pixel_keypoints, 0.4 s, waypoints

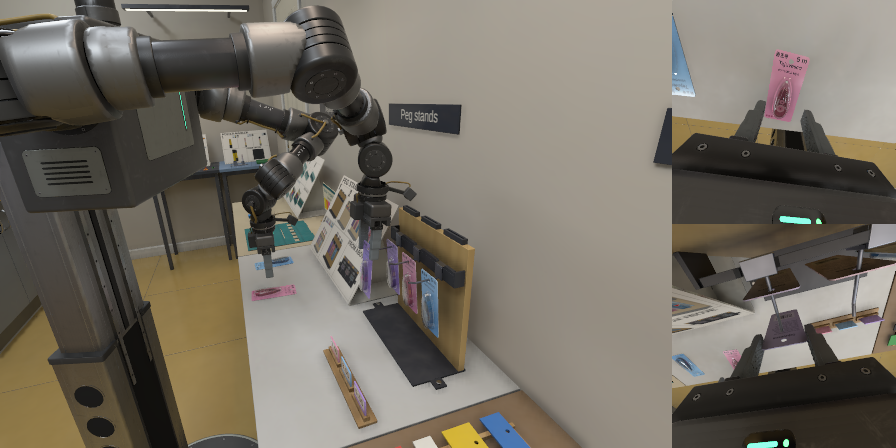R 75 58 815, -3 95 32, 29 31 -90, 56. L -194 129 1017, 5 94 35, 22 33 -92, 51. Base. Camera 543, -5 -94 -34

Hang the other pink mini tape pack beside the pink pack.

R540461506531528502543544510 L423536517429600521428584512 B500500500
